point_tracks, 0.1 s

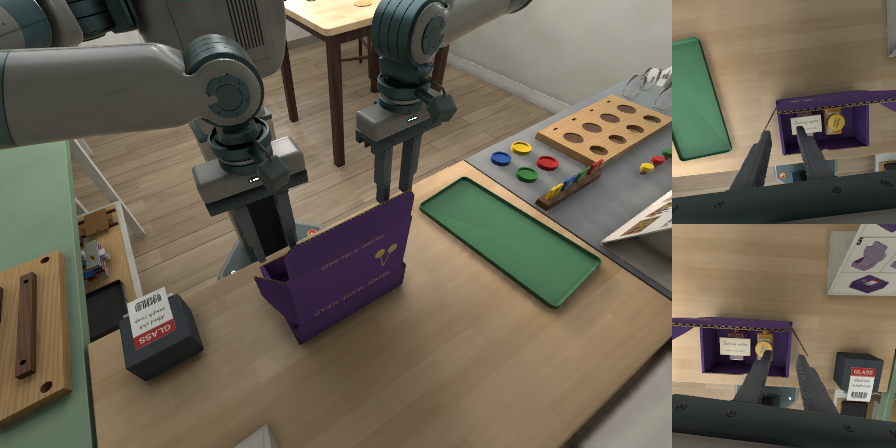R -95 35 515, 7 68 73, -90 36 -26, 40. L 103 -57 582, 6 68 73, -84 43 -33, 40. Base. Camera 674, -5 -66 -75
0: (255.4, 186.7, 0.428)
1: (292.0, 237.9, 0.523)
2: (255.9, 252.6, 0.508)
10: (398.3, 130.6, 0.495)
11: (379.7, 197.8, 0.572)
12: (406.2, 184.2, 0.592)
base: (0.000, 0.000, 0.000)

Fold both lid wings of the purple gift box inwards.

0: (255.1, 149.4, 0.376)
1: (298.2, 217.1, 0.466)
2: (258.7, 234.8, 0.448)
10: (402.3, 96.8, 0.437)
11: (384.7, 179.2, 0.509)
12: (415.6, 165.5, 0.527)
